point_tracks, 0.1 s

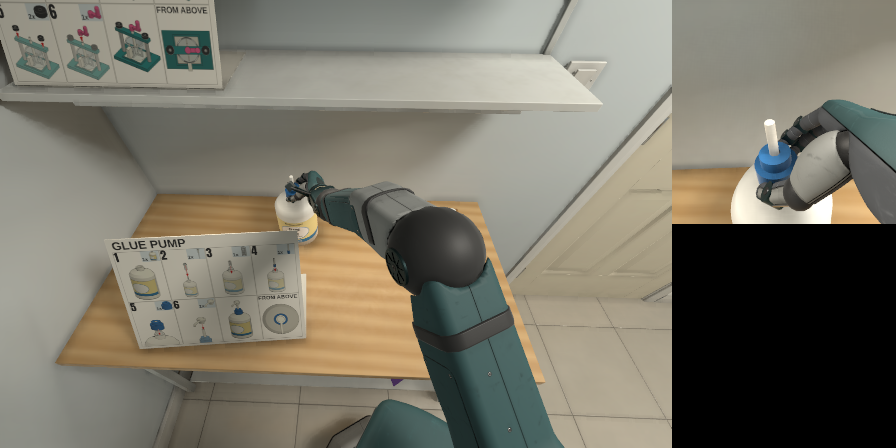R -120 -93 845, -68 21 71, 34 -77 55, 40, tips 16 18 125, 21 74 126, 4 73 125. Base. Head 34 50. Camera 778, 0 -64 -77
0: (320.2, 177.3, 0.760)
1: (289.1, 198.1, 0.828)
2: (297.8, 183.4, 0.862)
3: (0.016, 0.018, 0.125)
4: (0.021, 0.074, 0.126)
5: (0.004, 0.073, 0.125)
base: (0.000, 0.000, 0.000)
head: (0.593, 0.875)

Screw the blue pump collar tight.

0: (319.7, 176.0, 0.759)
1: (290.2, 195.8, 0.831)
2: (296.6, 184.8, 0.856)
3: (0.016, 0.025, 0.124)
4: (0.021, 0.069, 0.125)
5: (0.004, 0.070, 0.125)
head: (0.590, 0.873)
